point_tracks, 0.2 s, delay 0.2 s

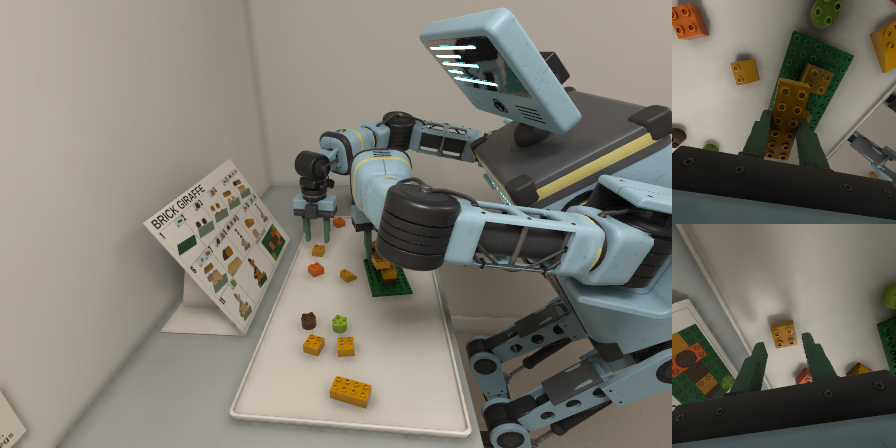R -52 37 1002, 4 90 44, 97 7 -22, 44. L 99 67 851, 5 89 45, 98 -12 14, 30. Base. Camera 531, -5 -90 -44
0: (313.8, 196.6, 0.949)
1: (305.8, 235.3, 1.009)
2: (327.5, 237.0, 0.995)
10: (376.2, 205.2, 0.798)
11: (386.3, 249.6, 0.854)
12: (366.0, 252.5, 0.848)
base: (0.000, 0.000, 0.000)

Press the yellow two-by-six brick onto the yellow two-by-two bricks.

10: (385.3, 206.0, 0.823)
11: (393.2, 249.9, 0.876)
12: (377.0, 251.3, 0.875)
